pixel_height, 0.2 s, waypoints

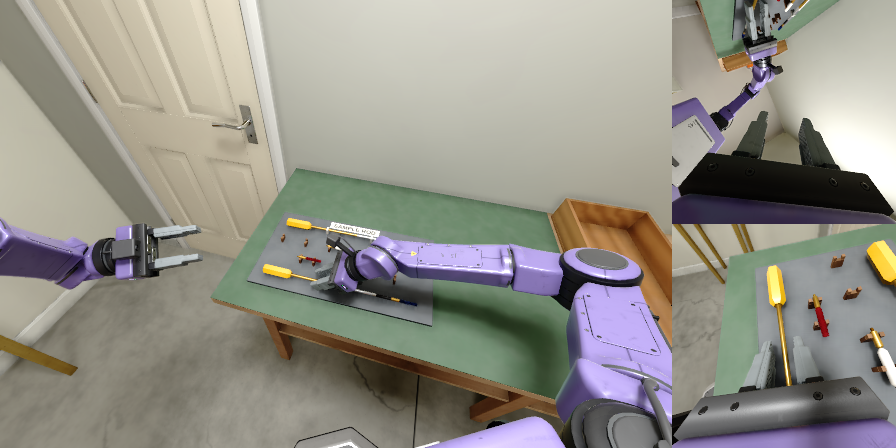R -43 609 373, -69 70 18, 25 0 97, 28. L -273 402 324, 98 0 21, -18 -49 85, 44. Base. Head -12 47. Camera 639, 0 73 68, 100 0 0

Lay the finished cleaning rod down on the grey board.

R318277034 L192243237 B500500500
